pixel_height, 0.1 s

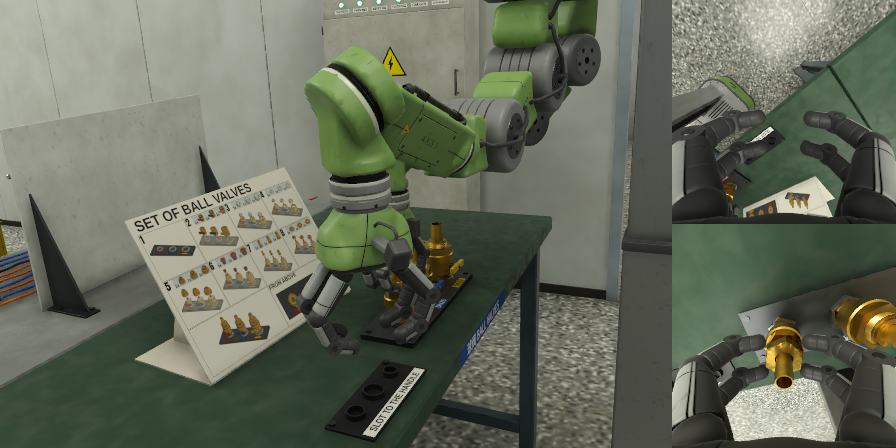R 77 447 1058, 0 100 0, 68 -1 73, 35, tips 19 -25 131, 18 26 130, -18 25 131, -18 -25 131. L 13 311 593, 0 100 0, -94 0 -33, 37, tips 19 27 130, 18 -26 131, -18 -26 130, -18 26 131. Base. Camera 532, -2 29 96, 100 8 0

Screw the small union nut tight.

R396285085500443500501t500500500i500500500m500500500r500500500 L370341220t500499500i500500500m500500500r500500500 B500500500
